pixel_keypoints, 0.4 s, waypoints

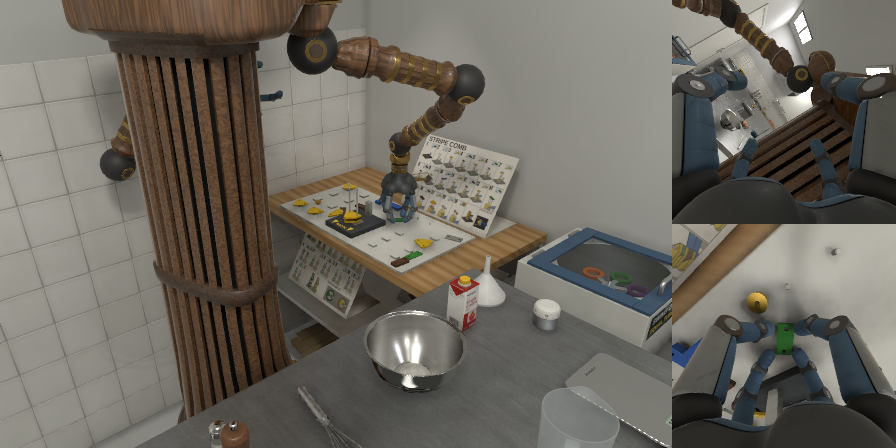R 234 -30 1936, 2 90 44, -64 35 -68, 45, tips 0 -32 179, 33 0 179, 0 32 179, -34 0 179. L -250 -431 1647, 65 2 -76, 1 -100 -1, 138, tips 0 79 179, 78 0 179, 0 -79 179, -78 0 179. Base. Camera 1714, -2 -90 -44

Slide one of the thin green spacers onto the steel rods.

R561443499564484497557491502t500509499i493500500m500493500r507500500 L403309500422260500421338500t500500500i501500500m500500500r499500500 B500500500
